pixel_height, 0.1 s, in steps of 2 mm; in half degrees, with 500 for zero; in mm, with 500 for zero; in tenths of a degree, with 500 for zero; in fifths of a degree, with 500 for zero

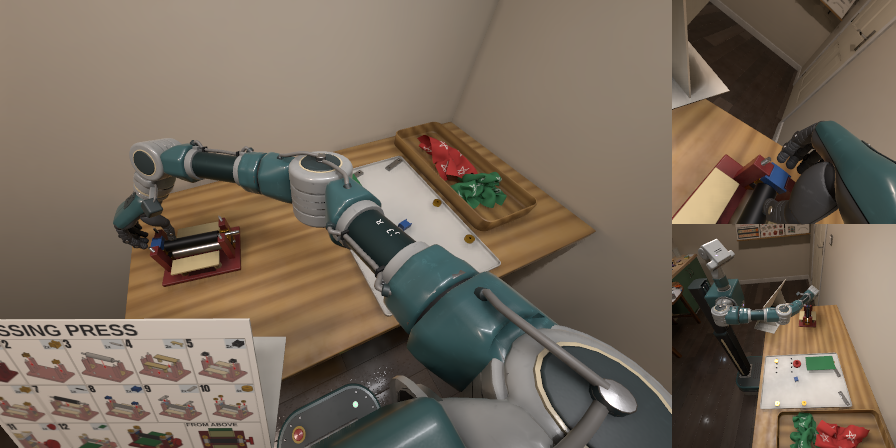R -426 482 328, -2 100 -2, -94 -3 -33, 44, tips 15 14 125, 21 73 126, 4 73 125, -12 74 122, -27 82 109. Base. Head -23 52. Camera 1385, 0 79 61, 100 0 0

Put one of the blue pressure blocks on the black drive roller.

R155231467500495500499t500502500i500500500m500500500r500500500l500496500 B500500500
